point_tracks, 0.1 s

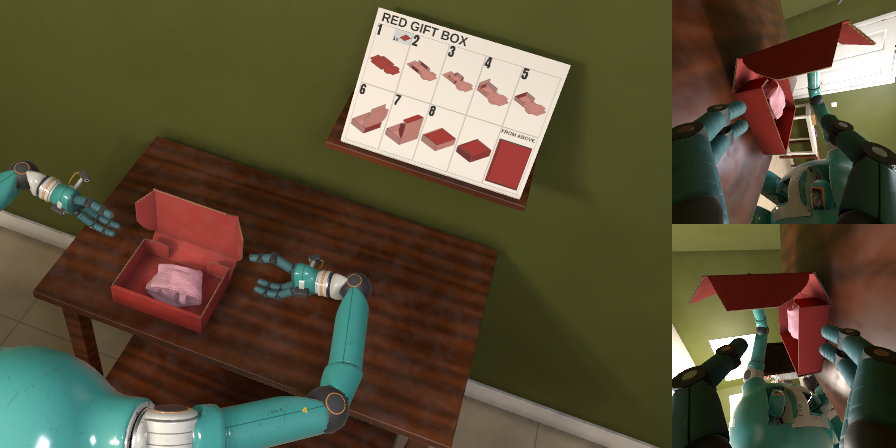R -180 114 1684, -96 -14 25, 8 71 70, 81, tips 0 -50 146, 12 48 147, -12 48 147. L -541 -6 1724, 88 47 0, 19 -35 -92, 81, tips 0 50 145, 12 -49 146, -12 -48 146. Base. Camera 1455, 13 -66 -74
0: (306.7, 279.6, 1.654)
1: (254.6, 257.1, 1.648)
2: (261.2, 285.6, 1.719)
3: (0.000, -0.050, 0.146)
4: (0.012, 0.048, 0.147)
5: (-0.012, 0.048, 0.147)
10: (64.9, 196.8, 1.723)
11: (107.0, 212.9, 1.677)
12: (111.1, 227.7, 1.770)
13: (0.000, 0.050, 0.145)
14: (0.012, -0.049, 0.146)
15: (-0.012, -0.048, 0.146)
base: (0.000, 0.000, 0.000)

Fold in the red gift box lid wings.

0: (306.7, 277.6, 1.664)
1: (255.6, 253.8, 1.657)
2: (259.6, 285.1, 1.721)
5: (-0.012, 0.049, 0.147)
10: (68.1, 196.2, 1.733)
11: (110.7, 209.4, 1.686)
12: (111.7, 230.4, 1.771)
15: (-0.012, -0.049, 0.146)
